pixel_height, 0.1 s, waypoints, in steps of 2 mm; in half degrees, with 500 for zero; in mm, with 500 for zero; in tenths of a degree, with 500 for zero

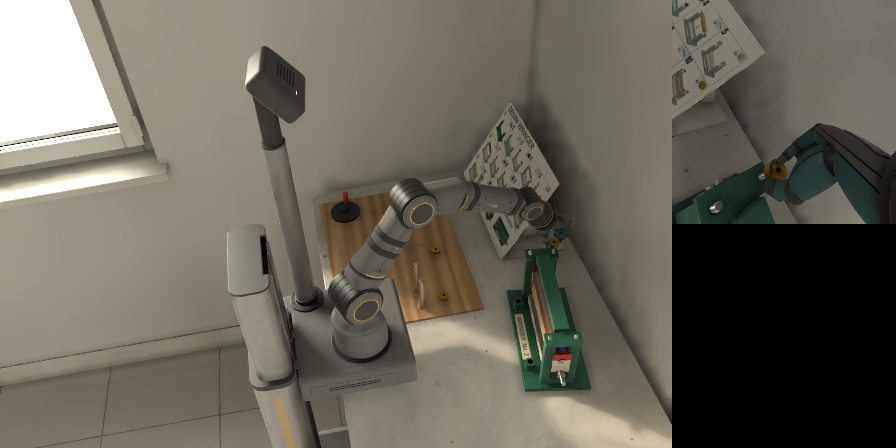R 414 1323 1304, 0 100 0, 92 0 39, 12, tips 13 21 104, 13 54 105, 5 37 53. Base. Camera 2283, -8 67 73, 99 12 0

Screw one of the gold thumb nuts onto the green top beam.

R554241480500500499488t501511497i501489497m500500500
